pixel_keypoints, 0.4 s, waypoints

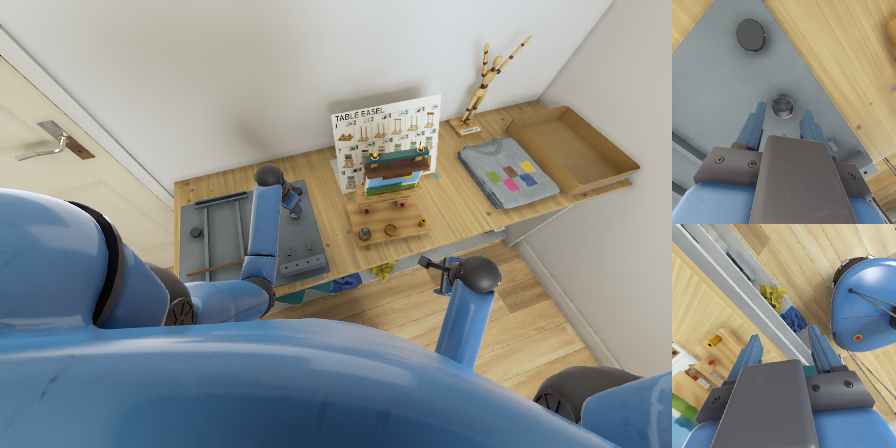R 309 160 715, 8 26 96, -22 95 -24, 66. L -157 -57 882, 12 32 94, 83 49 -27, 50. Base. Camera 1558, 0 -48 -88

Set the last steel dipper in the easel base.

R620577500 L448463541464489537450476536 B500500500
